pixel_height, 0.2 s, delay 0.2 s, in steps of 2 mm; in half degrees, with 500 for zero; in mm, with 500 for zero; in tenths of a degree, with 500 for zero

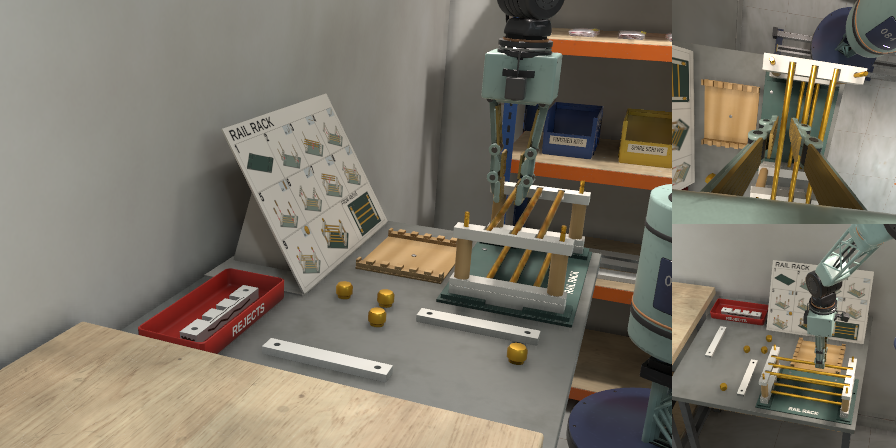R 322 368 1296, 0 100 0, 92 0 -38, 24. Base. Camera 1316, 1 32 95, 100 -3 0

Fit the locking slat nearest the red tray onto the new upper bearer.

R494171495500518500520 B500500500
